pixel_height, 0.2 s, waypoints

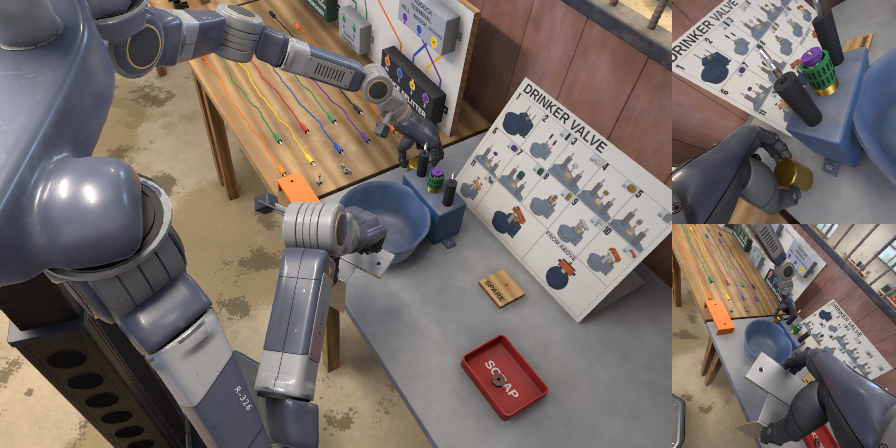R 16 745 537, 0 100 0, 51 0 86, 83, tips 15 -2 125, 24 96 126, 6 96 126, -10 43 56, -22 42 51. L 187 925 931, 0 100 0, -99 0 16, 37, tips 15 -18 124, 24 -69 126, 6 -70 125, -10 -40 66, -22 -39 59. Base. Camera 978, 0 78 63, 100 1 0

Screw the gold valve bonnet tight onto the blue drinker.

R347255233500500500485t501539498i499480501m500481499r500500500l501499500 L417164054500500500483t501486498i499504499m500508498r500500497l501500497 B500500500
